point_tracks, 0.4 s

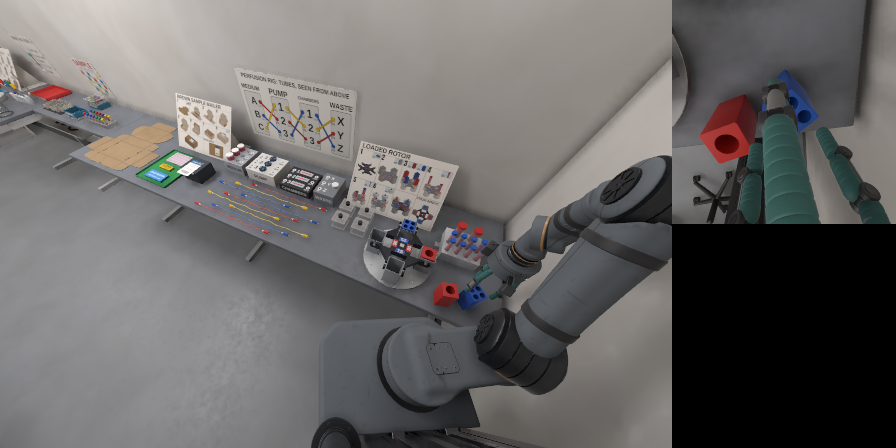R 471 203 731, -1 61 79, 98 -15 13, 71. Base. Camera 1632, 0 -61 -79
0: (501.2, 268.8, 0.636)
1: (466.7, 287.9, 0.725)
2: (491.7, 282.7, 0.736)
base: (0.000, 0.000, 0.000)

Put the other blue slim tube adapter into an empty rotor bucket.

0: (503.8, 271.2, 0.633)
1: (469.3, 290.5, 0.722)
2: (494.4, 284.9, 0.734)
